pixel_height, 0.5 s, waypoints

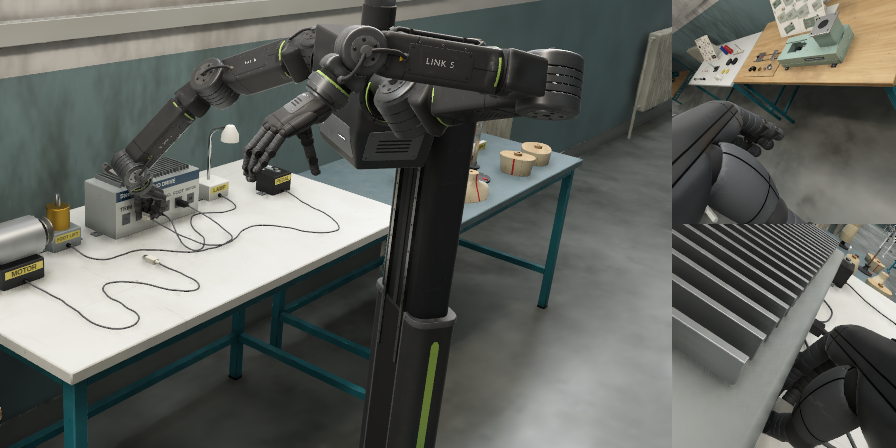R -415 877 2154, -17 97 17, 55 -5 83, 13, tips 13 25 105, 18 51 107, 3 51 105, -10 45 103, -24 45 91. L -39 410 1213, 0 100 0, 94 0 35, 81, tips 13 10 103, 18 -89 104, 3 -90 105, -11 -90 102, -24 -88 86. Base. Camera 936, 3 37 93, 100 -9 0

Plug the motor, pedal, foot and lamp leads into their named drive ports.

R148209086500500500508t500495500i500507500m500505500r500508500l500507500 L282169525 B500500500
